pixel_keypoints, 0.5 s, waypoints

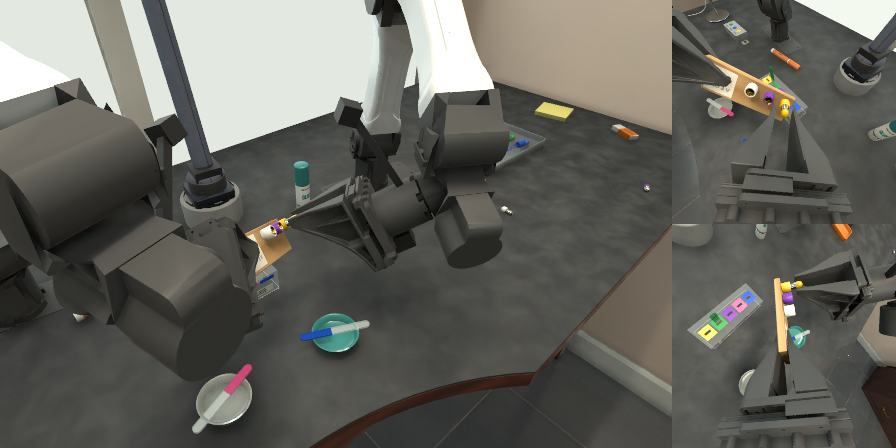R -93 26 445, 38 20 90, 87 -41 -27, 8. L -45 -10 516, -87 40 28, 8 -44 89, 21. Camera 447, 0 -79 -61

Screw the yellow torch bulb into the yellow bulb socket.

R327502500404541497419530502 L553424499459466474469511523
